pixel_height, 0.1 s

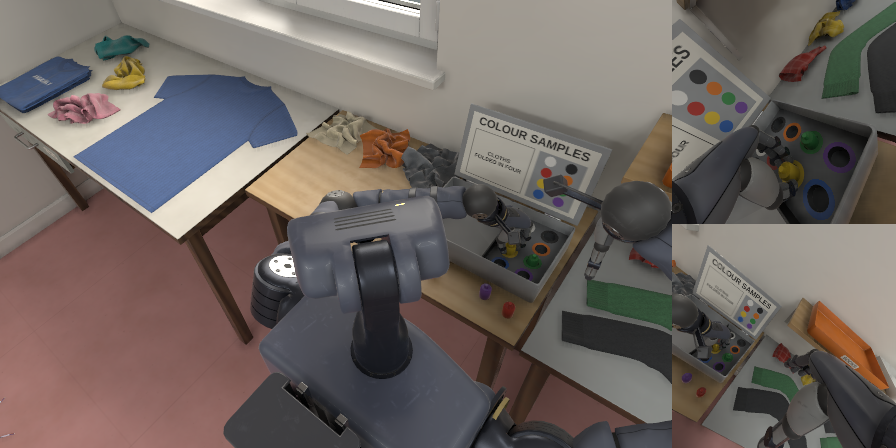R 372 654 482, 0 100 0, 64 0 77, 96, tips 15 -12 123, 21 106 124, 4 106 125, -13 107 122, -28 104 102. L 325 945 723, 0 100 -1, -92 0 -38, 19, tips 15 -27 124, 24 -62 126, 7 -61 125, -10 -43 56, -22 -42 51. Base. Camera 1006, -8 75 66, 99 11 0

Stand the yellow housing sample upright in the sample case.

R604248352 L510245062500500500486t499500500i500501500m499500500r500500500l500500500 B500500500
